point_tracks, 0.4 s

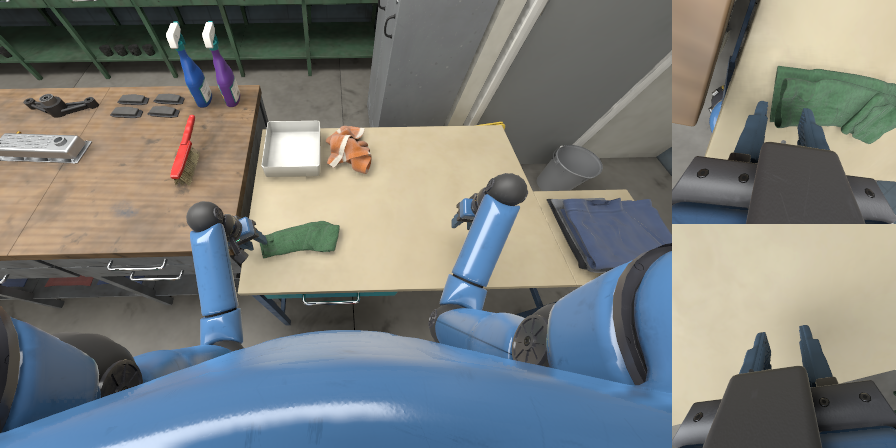R 378 -1 793, 2 32 95, 99 12 -6, 35. L -244 57 813, 26 32 91, 91 -40 -11, 37. Base. Camera 1596, 0 -48 -88
0: (481.7, 207.4, 0.680)
1: (452.1, 221.6, 0.795)
2: (470.9, 223.7, 0.791)
10: (231.6, 229.9, 0.704)
11: (263.7, 237.9, 0.810)
12: (247.5, 245.1, 0.817)
base: (0.000, 0.000, 0.000)

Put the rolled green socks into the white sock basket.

0: (481.7, 207.4, 0.680)
1: (452.1, 221.6, 0.795)
2: (470.9, 223.7, 0.792)
10: (240.1, 226.3, 0.708)
11: (270.1, 236.7, 0.817)
12: (248.0, 244.6, 0.818)
